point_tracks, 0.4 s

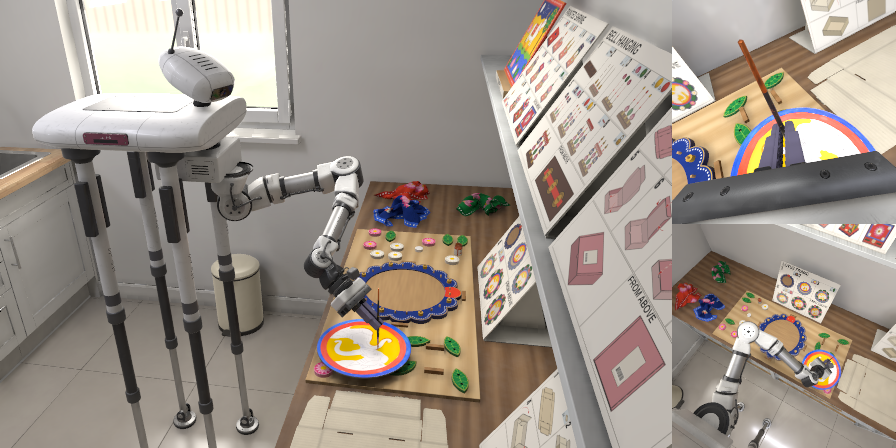R 108 261 1503, 70 70 -15, -54 37 -76, 5. Base. Camera 1005, -2 -90 -43
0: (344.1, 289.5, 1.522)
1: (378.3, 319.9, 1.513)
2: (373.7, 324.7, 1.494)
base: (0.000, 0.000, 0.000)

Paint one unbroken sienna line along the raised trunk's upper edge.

0: (348.1, 288.3, 1.530)
1: (381.8, 318.9, 1.520)
2: (378.2, 322.7, 1.505)
